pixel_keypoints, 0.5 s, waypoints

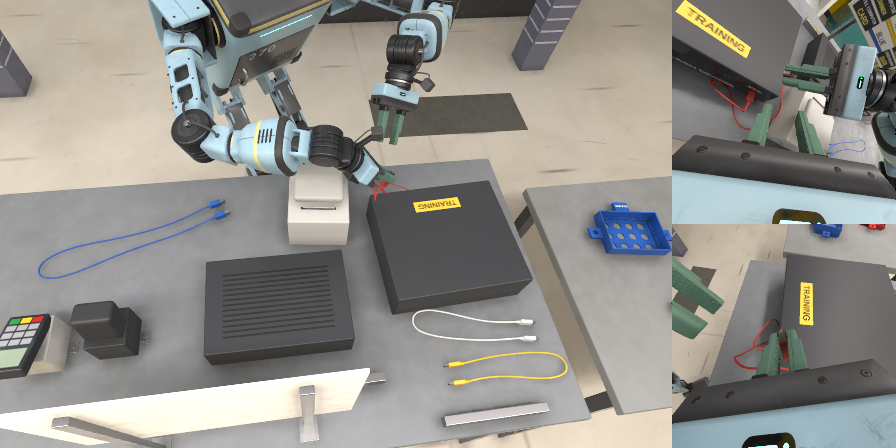R 126 -116 1056, 71 23 67, 40 65 -64, 12. L 125 -210 1073, -18 97 18, -82 -5 -57, 34. Base. Camera 1012, 5 -52 -85

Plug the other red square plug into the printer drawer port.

R508394488545407479543420497 L560304492539375486555381490
